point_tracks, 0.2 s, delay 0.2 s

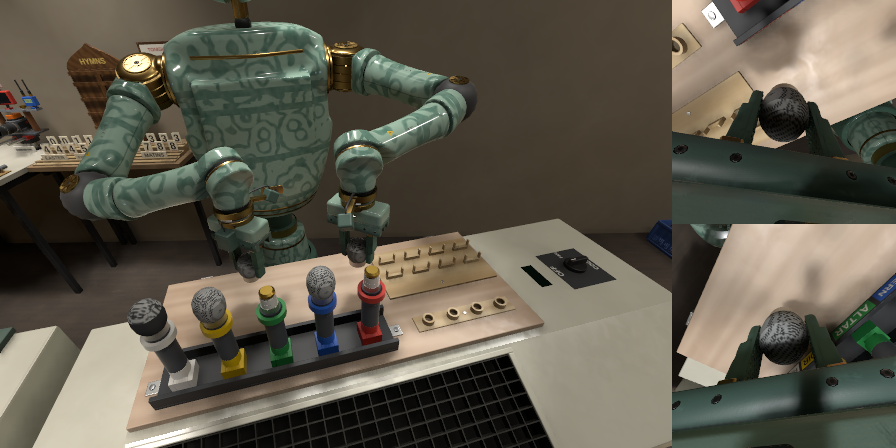R -179 90 623, 3 83 56, 89 23 -39, 45. L 45 60 625, 4 82 57, -87 -25 43, 45. Base. Camera 523, -4 -82 -58
0: (235.8, 217.8, 0.555)
1: (236.5, 261.8, 0.635)
2: (260.9, 270.7, 0.610)
10: (356.8, 201.9, 0.556)
11: (343.1, 247.1, 0.639)
12: (371.1, 256.3, 0.611)
base: (0.000, 0.000, 0.000)

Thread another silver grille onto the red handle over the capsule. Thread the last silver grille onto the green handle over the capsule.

0: (239.2, 190.0, 0.495)
1: (239.5, 245.0, 0.568)
2: (266.5, 248.5, 0.557)
10: (361.5, 165.1, 0.476)
11: (346.3, 224.3, 0.553)
12: (375.9, 228.6, 0.538)
